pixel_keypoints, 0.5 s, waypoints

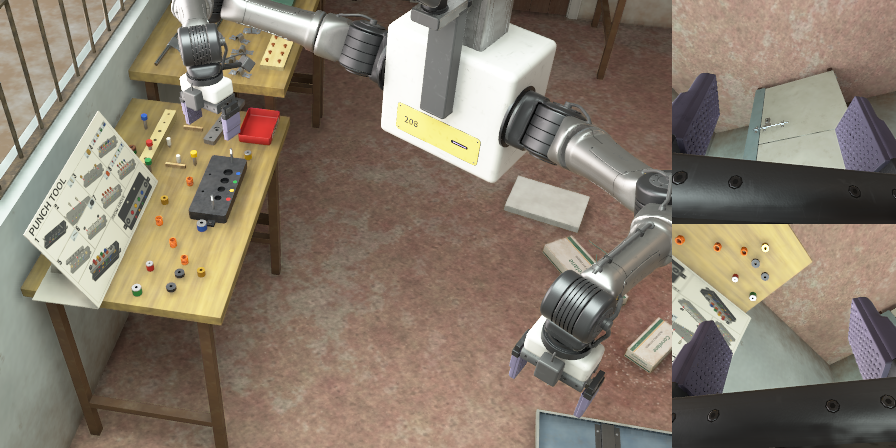R -247 -202 1655, 4 76 65, 80 36 -48, 94. L 310 231 1194, -2 72 70, 78 45 -44, 94. Base. Camera 1428, 2 -72 -70

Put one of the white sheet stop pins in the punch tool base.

R353329528352398525386417514 L730659500 B500500500
